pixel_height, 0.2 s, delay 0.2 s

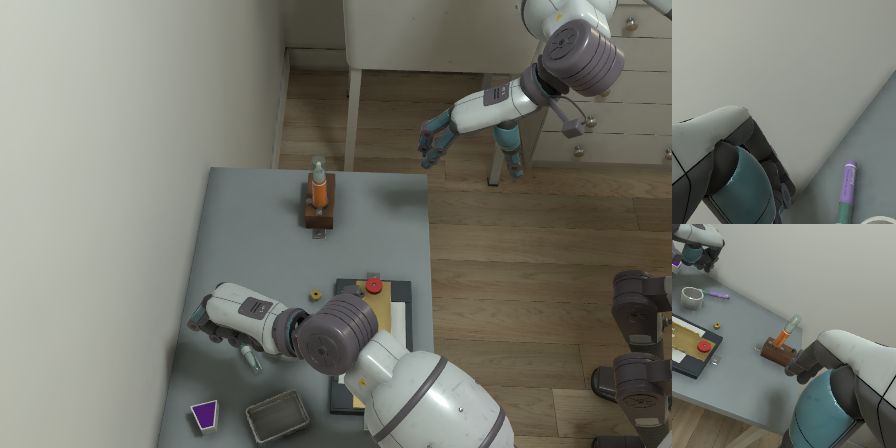R 221 877 756, 0 100 0, -98 0 20, 119, tips 21 -14 152, 30 130 154, 6 130 155. L -180 978 494, -45 89 2, 80 41 -43, 0, tips 30 -55 100, 26 -59 153, 8 -55 93. Base. Camera 1054, 0 81 59, 100 0 0

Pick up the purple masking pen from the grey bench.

R471162177t500500500 L221330075506470487500t500500500i500501500m500500500 B500500500
